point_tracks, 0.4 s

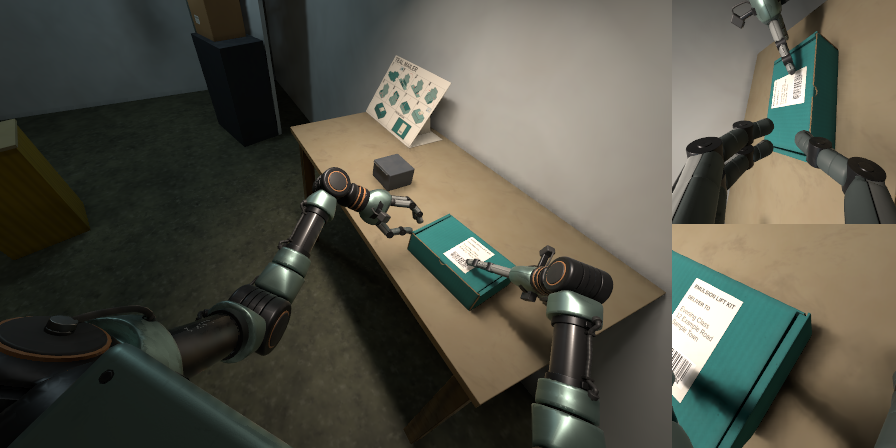R 436 144 722, 7 19 98, 89 42 -15, 126, tips 0 -102 126, 12 102 129, -12 102 129. L 193 -1 720, 87 36 34, -47 82 33, 20, tips 0 19 145, 12 -18 146, -12 -18 146. Base. Camera 685, 0 -70 -71
0: (534.6, 279.8, 0.604)
1: (477.9, 266.5, 0.733)
2: (534.1, 292.5, 0.711)
3: (0.000, -0.102, 0.126)
4: (0.012, 0.102, 0.129)
5: (-0.012, 0.102, 0.129)
10: (371.8, 204.6, 0.679)
11: (406.3, 228.9, 0.726)
12: (415.0, 216.1, 0.713)
13: (0.000, 0.019, 0.145)
14: (0.012, -0.018, 0.146)
15: (-0.012, -0.018, 0.146)
base: (0.000, 0.000, 0.000)

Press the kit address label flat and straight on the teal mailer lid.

0: (527.7, 286.2, 0.621)
1: (473.5, 272.3, 0.750)
2: (528.3, 297.8, 0.728)
3: (0.000, -0.101, 0.126)
10: (371.6, 204.6, 0.680)
11: (406.0, 228.9, 0.727)
12: (414.8, 216.0, 0.714)
15: (-0.012, -0.017, 0.146)
